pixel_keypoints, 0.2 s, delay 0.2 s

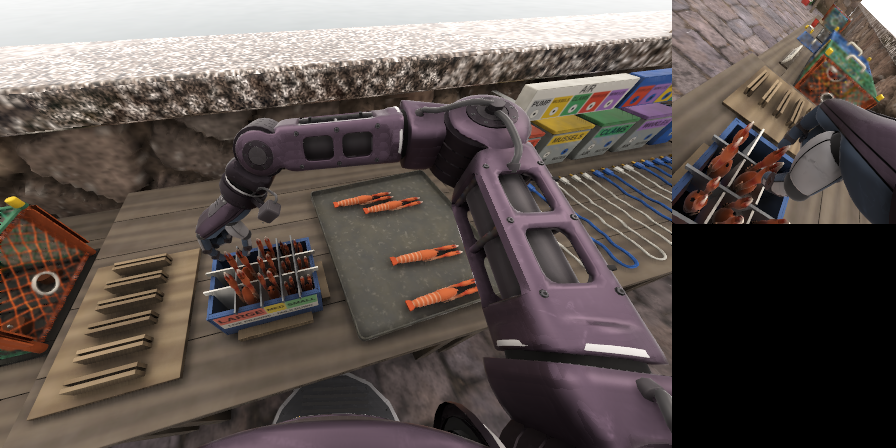R -181 52 394, 2 71 70, -97 19 -17, 16, tips 13 20 104, 13 59 105, 6 37 54, -9 36 48, -19 35 44. Base. Head -1 50. Camera 521, 0 -64 -77

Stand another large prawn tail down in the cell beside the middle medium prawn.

R368464503410540503385548501t500495500i500505500m500500500r500500500l500500500 B500500500
